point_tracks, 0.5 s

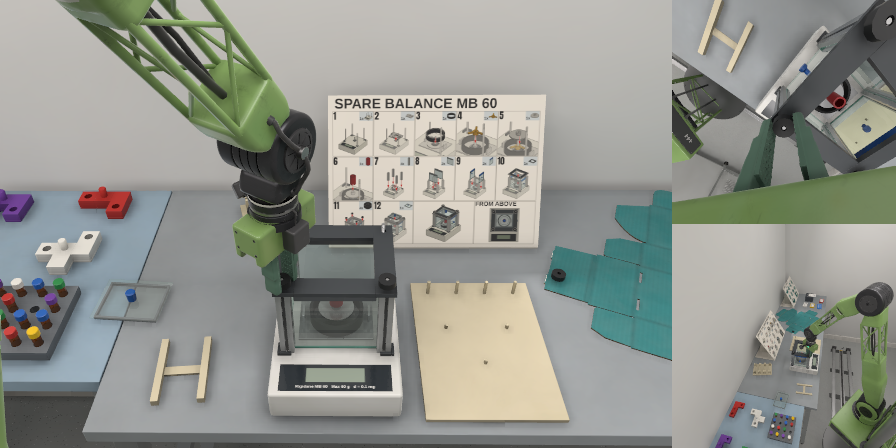R -77 87 859, 2 77 64, 60 -52 61, 24. Base. Camera 814, -1 -77 -64
0: (274.5, 219.1, 0.782)
1: (271.0, 293.1, 0.845)
2: (291.0, 275.1, 0.872)
base: (0.000, 0.000, 0.000)

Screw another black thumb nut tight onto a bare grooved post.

0: (274.0, 219.1, 0.782)
1: (270.1, 288.6, 0.852)
2: (290.5, 279.4, 0.866)
